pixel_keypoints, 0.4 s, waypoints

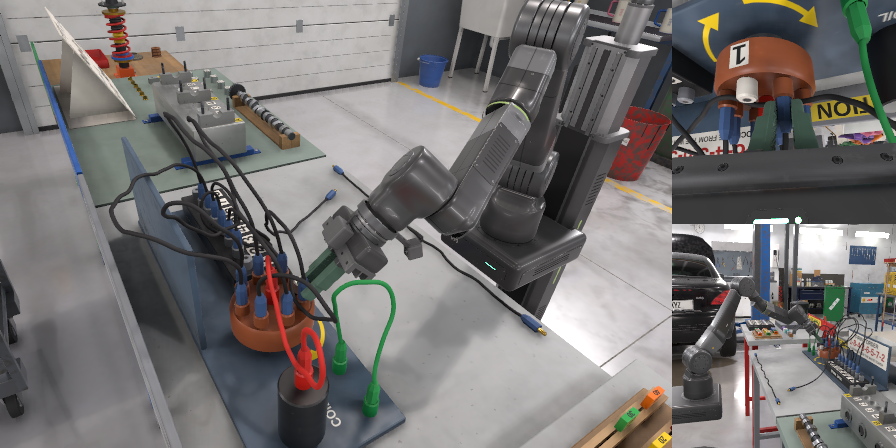R -40 93 677, -69 69 24, 30 57 -77, 14. Base. Camera 590, 6 -82 -57

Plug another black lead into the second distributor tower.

R529509498468574506477607489 B500500500
